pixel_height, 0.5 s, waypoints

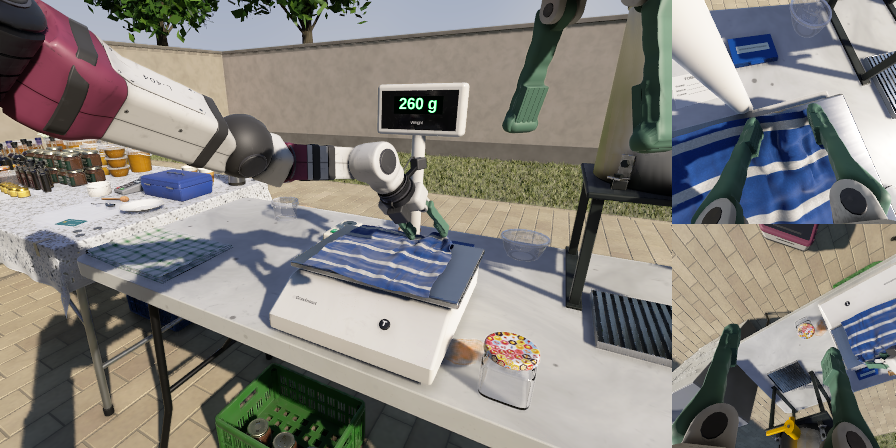R 177 29 281, 0 100 0, -26 0 97, 100. L 182 280 715, 56 75 36, 77 -30 -56, 57. Camera 415, -1 35 94, 100 2 0

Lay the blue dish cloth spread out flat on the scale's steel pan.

R575123387 L421231130507506510501
